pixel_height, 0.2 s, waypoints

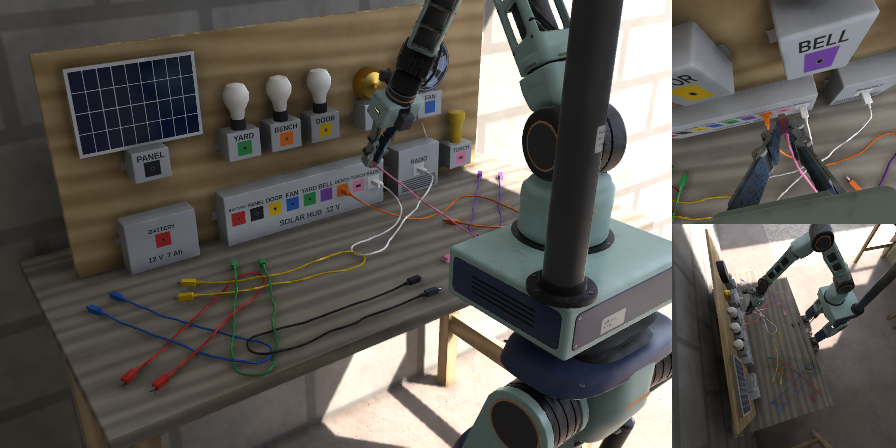R 68 533 1486, -29 87 41, 82 1 57, 15. Base. Camera 684, -1 43 90, 100 3 0

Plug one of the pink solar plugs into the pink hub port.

R371154153501504499485
